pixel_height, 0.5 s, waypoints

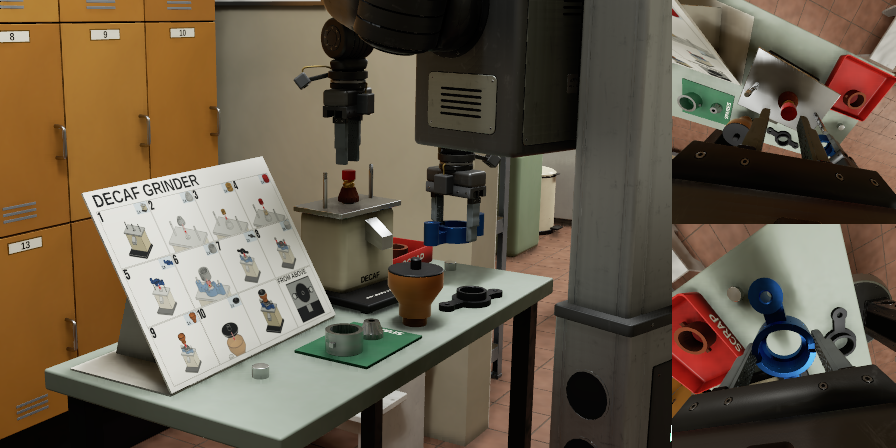R 227 408 1828, 0 100 -1, 67 -1 -74, 74. L 22 253 1749, 0 100 0, 43 0 90, 39. Base. Camera 510, 0 21 98, 100 0 0

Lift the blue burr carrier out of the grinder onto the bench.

R455269024501501500494 L348157252501500500500
